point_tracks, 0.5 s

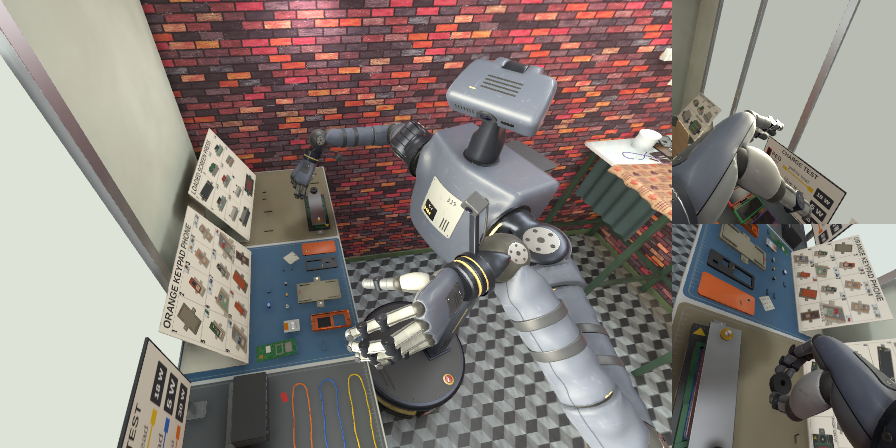R -135 -125 1274, -24 59 77, -36 68 -64, 24, tips 15 27 124, 23 66 125, 6 67 126, -10 43 55, -22 42 51. L 38 116 439, -93 19 33, 23 -41 88, 96, tips 15 12 123, 21 -106 124, 4 -106 125, -13 -107 122, -28 -104 102. Base. Camera 1805, 1 -69 -72
0: (306.5, 170.4, 1.182)
1: (303.8, 188.7, 1.288)
2: (299.1, 195.4, 1.260)
3: (0.015, 0.027, 0.124)
4: (0.023, 0.066, 0.125)
5: (0.006, 0.067, 0.126)
6: (-0.010, 0.043, 0.055)
7: (-0.022, 0.042, 0.051)
10: (453.6, 296.9, 0.400)
11: (368.5, 282.6, 0.490)
12: (355.5, 336.9, 0.388)
13: (0.015, 0.012, 0.123)
14: (0.021, -0.106, 0.124)
15: (0.004, -0.106, 0.125)
16: (-0.013, -0.107, 0.122)
17: (-0.028, -0.104, 0.102)
base: (0.000, 0.000, 0.000)

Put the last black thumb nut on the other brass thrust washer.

0: (313.4, 180.5, 1.163)
1: (311.7, 201.3, 1.261)
2: (312.5, 206.4, 1.242)
3: (0.016, 0.040, 0.121)
4: (0.023, 0.060, 0.124)
5: (0.006, 0.060, 0.123)
6: (-0.010, 0.043, 0.056)
10: (453.5, 296.9, 0.400)
11: (368.4, 282.6, 0.490)
12: (355.3, 336.9, 0.388)
base: (0.000, 0.000, -0.001)
